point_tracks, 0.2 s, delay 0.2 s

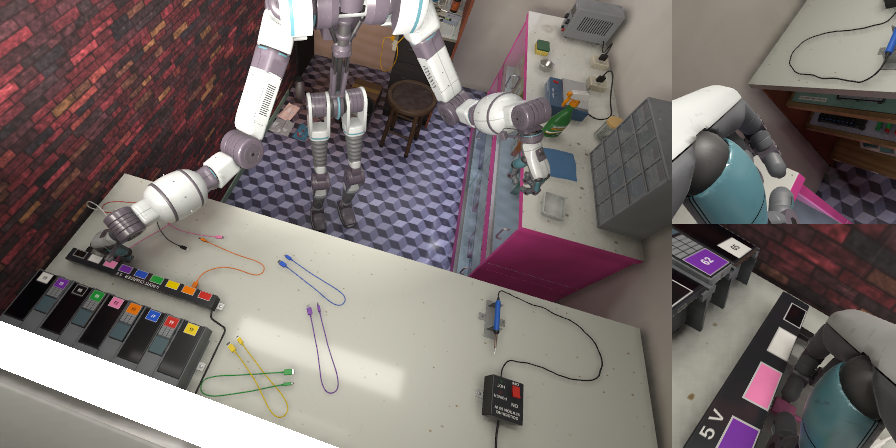R -745 117 1147, -6 58 81, -96 -26 11, 5, tips 26 40 133, 27 75 136, 9 56 79. L 633 -130 1152, -4 50 87, -55 -73 40, 2, tips 24 -42 133, 27 -75 135, 9 -54 93. Base. Camera 1102, 5 -50 -86
0: (102.1, 237.9, 1.050)
1: (122.8, 257.8, 1.146)
2: (116.4, 255.9, 1.149)
3: (0.026, 0.040, 0.133)
4: (0.027, 0.075, 0.136)
5: (0.009, 0.056, 0.079)
10: (536.5, 162.8, 1.048)
11: (514.7, 183.3, 1.157)
12: (519.6, 187.7, 1.148)
13: (0.024, -0.042, 0.133)
14: (0.027, -0.075, 0.135)
15: (0.009, -0.054, 0.093)
base: (0.000, 0.000, 0.000)

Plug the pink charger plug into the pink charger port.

0: (105.3, 234.9, 1.057)
1: (124.5, 255.4, 1.152)
2: (118.7, 252.7, 1.156)
3: (0.025, 0.041, 0.133)
4: (0.027, 0.077, 0.135)
5: (0.009, 0.056, 0.086)
10: (536.6, 162.8, 1.048)
11: (514.7, 183.2, 1.157)
12: (519.7, 187.7, 1.148)
14: (0.026, -0.075, 0.135)
